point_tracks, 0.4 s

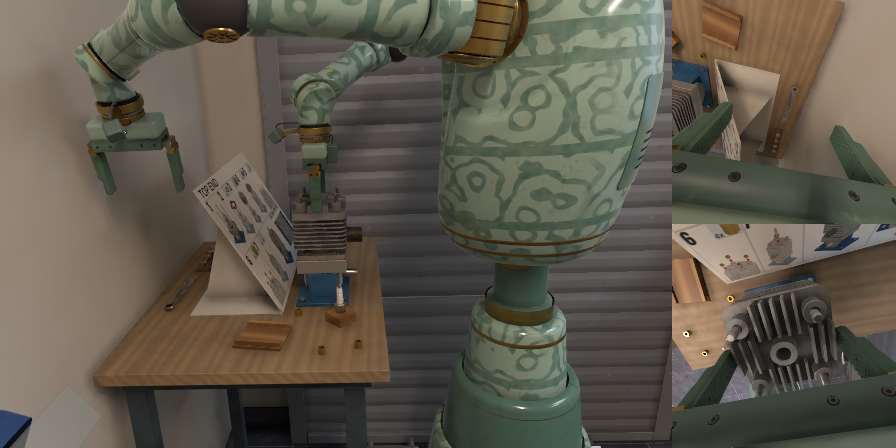R -36 -53 1067, 5 95 30, 4 -30 95, 110. L -327 -67 866, 6 83 55, -100 3 5, 110. Base. Camera 485, -4 -95 -31
0: (314.4, 140.6, 1.030)
1: (315.2, 206.1, 1.005)
2: (319.9, 190.3, 1.129)
10: (123.6, 117.3, 0.800)
11: (106.4, 185.5, 0.869)
12: (181.0, 182.5, 0.863)
base: (0.000, 0.000, 0.000)

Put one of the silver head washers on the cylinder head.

0: (314.6, 127.0, 1.023)
1: (314.5, 192.6, 0.996)
2: (319.8, 178.5, 1.120)
10: (123.6, 117.4, 0.801)
11: (106.5, 185.5, 0.870)
12: (181.0, 182.6, 0.863)
